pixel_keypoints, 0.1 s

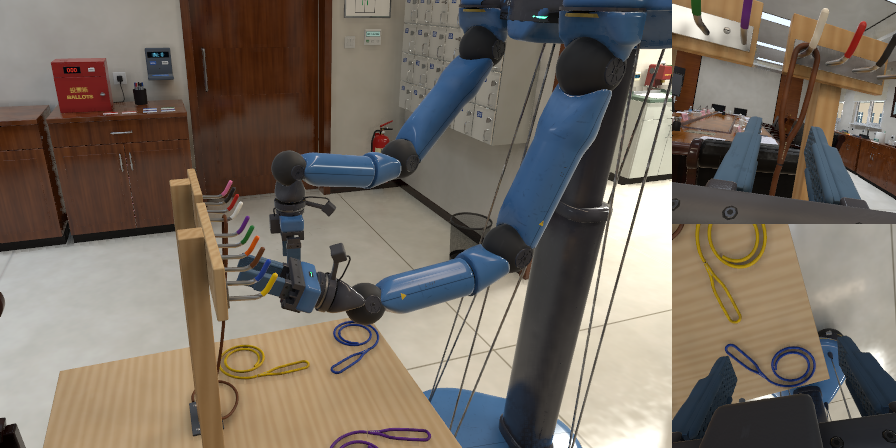R -104 85 1184, -2 92 40, -20 -39 90, 94. L -150 76 854, -91 -30 -29, -16 -40 90, 40. Base. Camera 773, 2 -92 -40

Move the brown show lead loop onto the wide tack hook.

R454482500 L464599502399560502398585502 B500500500
